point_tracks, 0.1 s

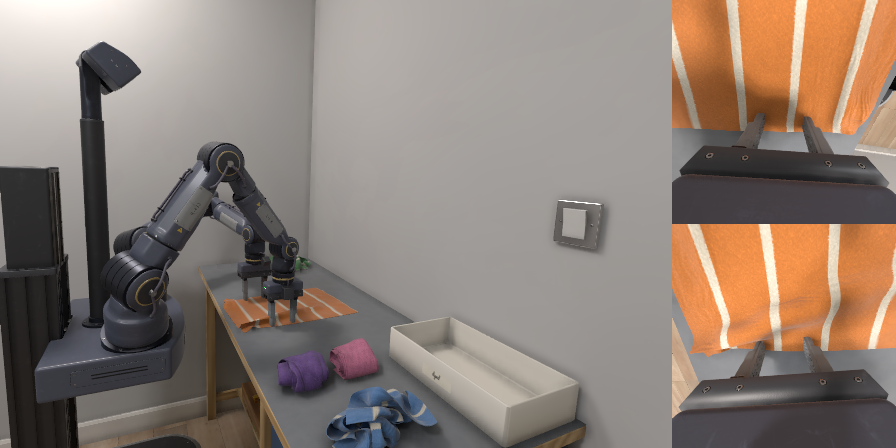R -161 288 1158, -4 99 14, 86 -4 52, 55. L -288 253 1364, -4 99 14, -85 4 -52, 55. Base. Camera 1231, 4 -99 -14
0: (282.2, 280.2, 1.141)
1: (269.6, 321.0, 1.139)
2: (292.8, 316.8, 1.178)
10: (253.9, 261.5, 1.347)
11: (243.3, 296.1, 1.345)
12: (263.6, 293.2, 1.383)
base: (0.000, 0.000, 0.000)

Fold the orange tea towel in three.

0: (282.2, 281.0, 1.142)
1: (271.1, 321.5, 1.142)
2: (291.2, 317.9, 1.176)
10: (253.9, 262.2, 1.348)
11: (244.6, 296.6, 1.348)
12: (262.2, 294.1, 1.381)
